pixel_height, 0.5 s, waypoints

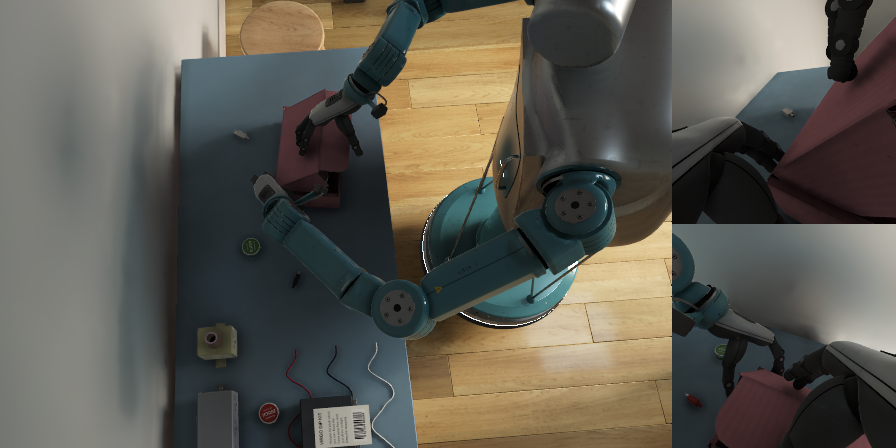R -18 1061 554, 4 90 -43, -99 9 9, 96, tips 15 -12 123, 21 106 124, 4 106 125. L -121 1165 500, 24 93 29, 76 0 -65, 80, tips 15 0 124, 21 -94 125, 4 -94 125. Base. Camera 1221, -1 94 35, 100 1 0

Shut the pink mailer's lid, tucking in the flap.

R314149151498498470500t500501500i500500500m500500500 L283193056500500500499t500500500i500501500m500500500 B500500500
